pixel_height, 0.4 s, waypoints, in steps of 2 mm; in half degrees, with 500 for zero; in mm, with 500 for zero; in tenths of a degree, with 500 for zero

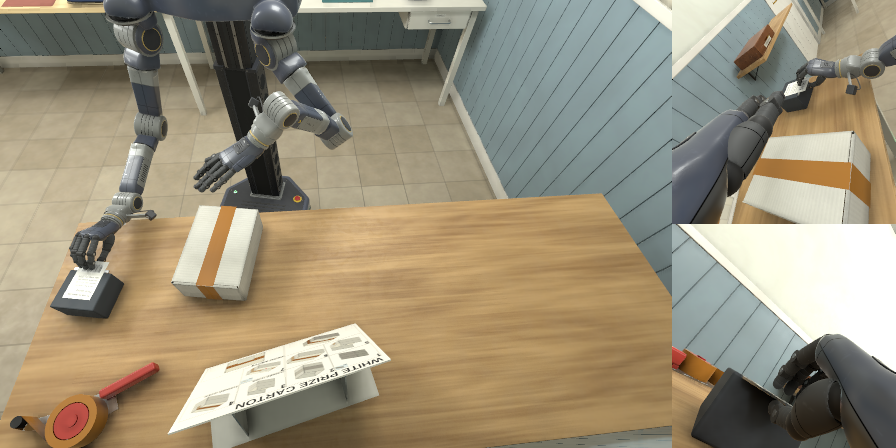R -666 867 403, -8 42 -90, -3 -91 -42, 13, tips 15 34 123, 21 62 125, 4 63 125, -12 61 122, -27 63 109. L -257 693 589, -19 97 -12, 83 22 51, 27, tips 55 -104 74, 27 -143 97, 5 -150 106, -18 -145 98, -40 -124 84. Base. Camera 1745, 3 84 54, 100 -3 0

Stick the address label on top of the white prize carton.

R093264439500500500490t500504501i500494500m500492500r500492500l500492500 L234178526t500500500i500501501m500497496r500500500l500500500
